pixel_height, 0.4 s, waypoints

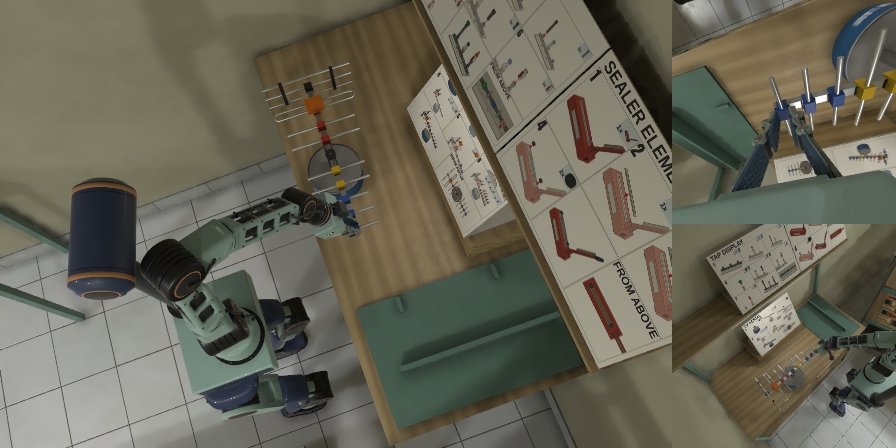R -135 1585 516, 36 93 10, -29 1 96, 17. Base. Camera 1782, -11 94 31, 99 11 0

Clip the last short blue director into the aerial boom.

R352227182500500500483 B500500500
